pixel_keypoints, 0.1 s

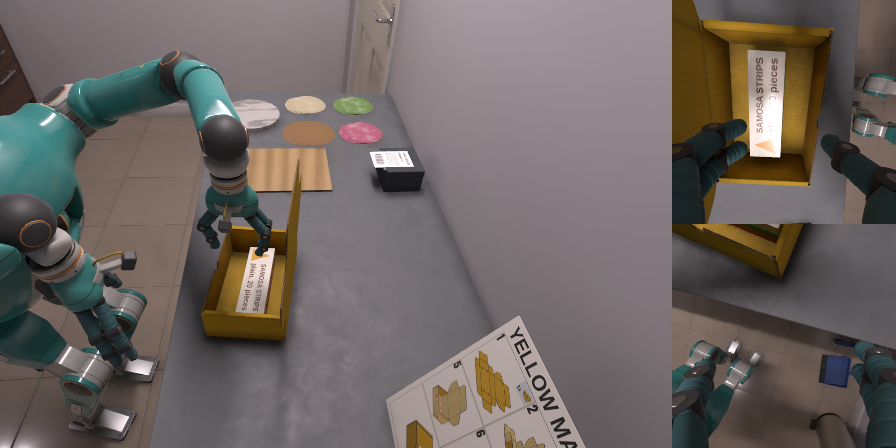R -353 149 654, 8 64 77, 41 68 -61, 126, tips 0 -74 146, 12 73 147, -12 73 147. L -190 38 781, -8 72 69, -100 -7 -4, 69, tips 0 44 145, 12 -42 147, -12 -42 147. Base. Camera 1537, 8 -72 -69

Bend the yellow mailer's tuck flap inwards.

R241576501t500499499i500500500m500501500 L395457500376526500425530500t500501500i500499500
